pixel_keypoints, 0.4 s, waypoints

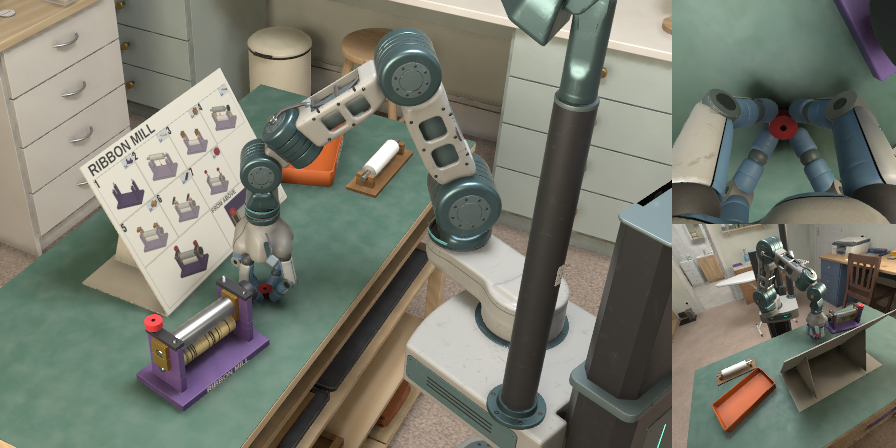R -129 116 1657, -2 81 59, -84 -33 42, 23, tips 0 -21 157, 20 0 158, 0 21 157, -21 0 157. Base. Camera 1090, 2 -81 -59

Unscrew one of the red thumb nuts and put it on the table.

R427516500437600501420590500t500499500i501500500m500501500r499500500
